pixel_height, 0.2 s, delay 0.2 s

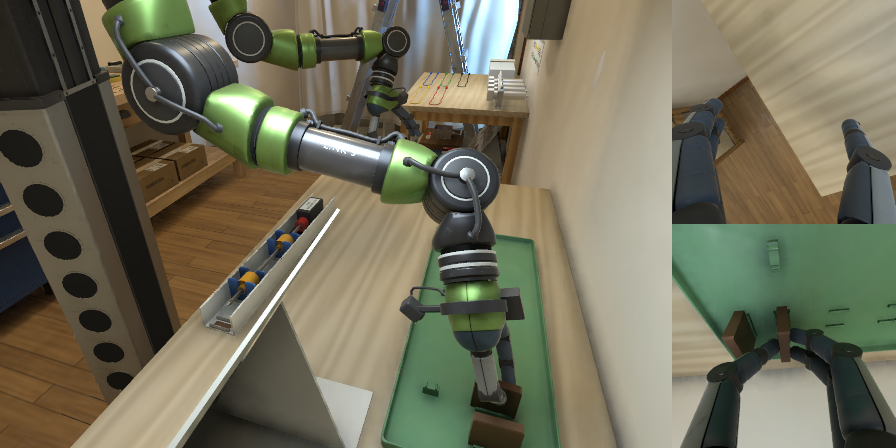R 180 405 314, 32 94 -12, 34 0 94, 7, tips 0 -12 145, 12 13 146, -12 12 146. L 144 350 1021, 30 95 -7, -81 22 -55, 126, tips 0 75 145, 12 -74 147, -12 -74 147. Base. Camera 454, -1 50 86, 100 2 0

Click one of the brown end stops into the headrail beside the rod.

R497373065501501500493t500530481i500476488m500475487 L393141104 B500500500
